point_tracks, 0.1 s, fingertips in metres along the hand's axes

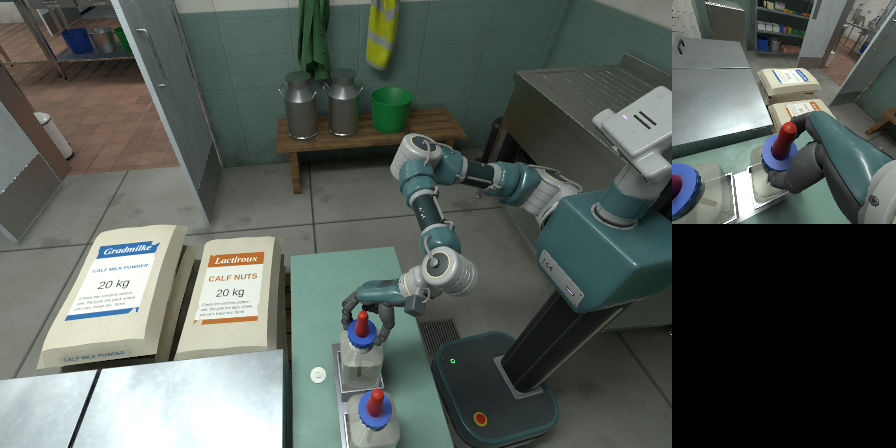R 55 215 681, -22 88 42, -83 -39 40, 51, tips 15 14 124, 24 80 126, 6 79 125, -10 42 56, -22 42 51. Camera 890, -2 -70 -71
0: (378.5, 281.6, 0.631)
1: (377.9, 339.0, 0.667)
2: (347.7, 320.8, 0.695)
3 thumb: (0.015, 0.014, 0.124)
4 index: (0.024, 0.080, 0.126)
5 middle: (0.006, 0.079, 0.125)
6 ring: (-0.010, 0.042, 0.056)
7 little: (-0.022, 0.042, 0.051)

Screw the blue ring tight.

0: (387.3, 290.4, 0.617)
1: (370.7, 342.6, 0.663)
2: (355.2, 320.2, 0.696)
3 thumb: (0.017, 0.032, 0.121)
4 index: (0.023, 0.070, 0.125)
5 middle: (0.006, 0.070, 0.123)
